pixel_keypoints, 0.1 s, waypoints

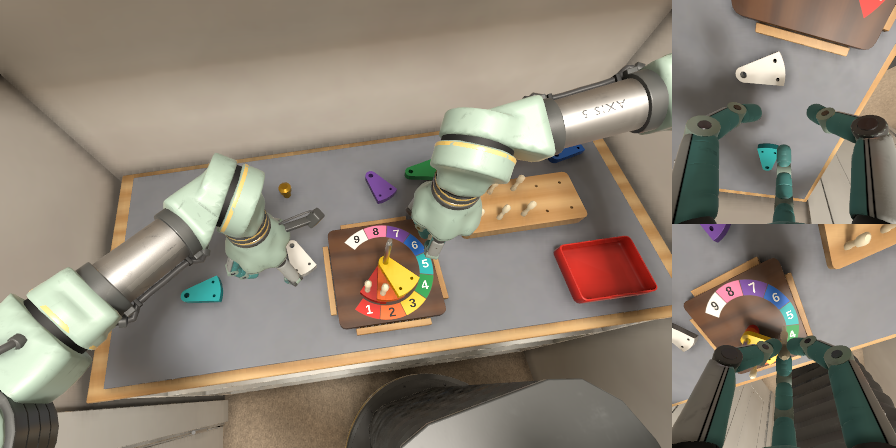R 157 22 571, 5 43 90, 70 62 -34, 7, tips 0 -11 146, 11 6 145, -9 5 146. L -108 71 600, 5 43 90, 77 55 -31, 55, tips 0 36 146, 31 -18 146, -31 -18 146. Base. Camera 683, -5 -43 -90

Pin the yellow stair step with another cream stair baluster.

R586528423567566435578577440t500511494i486492491m513492491 L419518500454580499421540502t500499500i500500500m501500500 B500500500
